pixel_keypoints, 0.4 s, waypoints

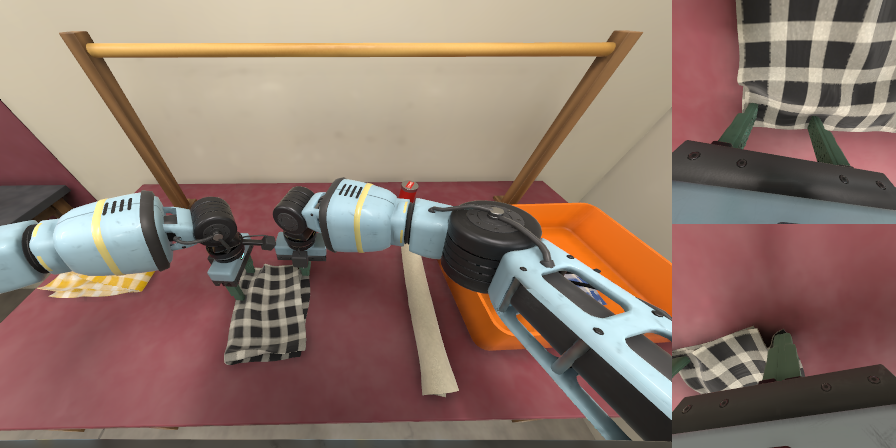R -78 119 580, -1 70 71, 100 3 -1, 0. L -226 144 557, -1 72 70, -6 70 -71, 66. Base. Head 0 45. Camera 1313, 0 -71 -70

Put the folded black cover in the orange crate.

R464510445461559452475558456 L387525446399598456410555452 B500500500
